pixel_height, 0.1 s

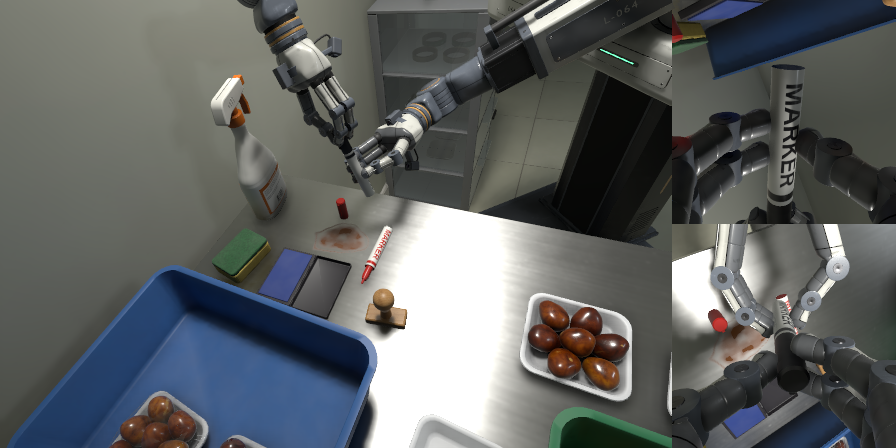R -63 353 514, 30 89 -33, 67 -45 -59, 5, tips 0 -10 144, 12 12 146, -12 11 145. L -33 424 497, -66 1 -75, 70 -37 -61, 12, tips 0 14 143, 12 -14 145, -12 -14 145. Camera 545, -14 74 66, 98 18 0

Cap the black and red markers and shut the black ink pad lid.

R336133193500500500495t500519490i500482492m500484493 L361170121500500500488t500482492i500516494m500515494
